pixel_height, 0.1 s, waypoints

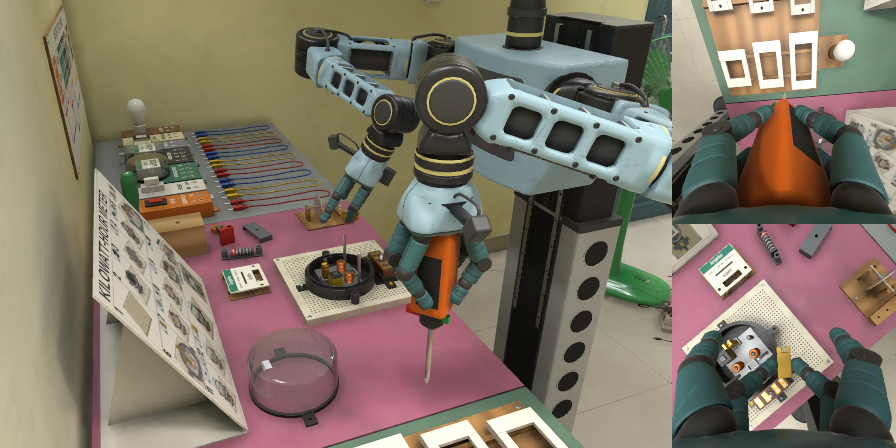R 11 479 1026, -42 90 13, 33 1 94, 112, tips 18 -72 129, 19 57 134, -19 15 131, -19 -14 131. L 106 354 544, 0 100 0, -97 0 -26, 19, tips 19 17 130, 19 -18 130, -19 -17 130, -19 17 130. Base. Camera 612, -1 45 89, 100 1 0

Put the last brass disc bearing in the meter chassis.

R343203122501553500500t500501500i500500500m500496499r500504499 L433285259500500500485t499473486i502543468m502542469r502457468 B500500501
